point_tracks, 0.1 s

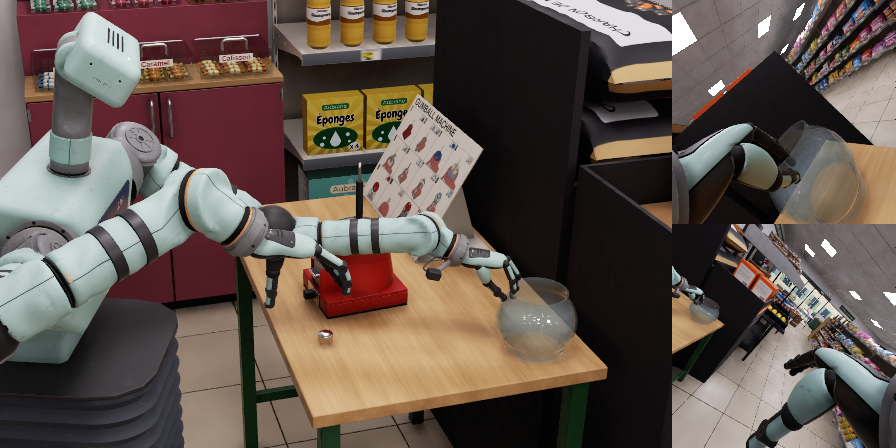R -38 90 1295, 20 84 51, 97 -23 -1, 81, tips 13 -10 103, 18 89 104, 3 90 105. L 328 134 1899, 45 83 33, -89 37 28, 5, tips 13 -31 105, 18 -49 106, 4 -48 107. Base. Camera 1037, 0 -91 -42
0: (284.7, 214.7, 1.234)
1: (268.2, 300.6, 1.296)
2: (343.1, 283.1, 1.295)
3: (0.013, -0.010, 0.103)
4: (0.018, 0.089, 0.104)
5: (0.003, 0.090, 0.105)
10: (480.8, 241.4, 1.860)
11: (500.0, 295.2, 1.903)
12: (511.9, 290.8, 1.896)
13: (0.013, -0.031, 0.105)
14: (0.018, -0.049, 0.106)
15: (0.004, -0.048, 0.107)
base: (0.000, 0.000, 0.000)

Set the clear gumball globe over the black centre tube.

0: (284.6, 214.5, 1.234)
1: (268.1, 300.4, 1.296)
2: (342.9, 282.9, 1.295)
10: (480.7, 240.1, 1.859)
11: (501.1, 293.6, 1.901)
12: (510.8, 289.9, 1.895)
13: (0.015, -0.050, 0.097)
14: (0.017, -0.034, 0.100)
15: (0.004, -0.038, 0.102)
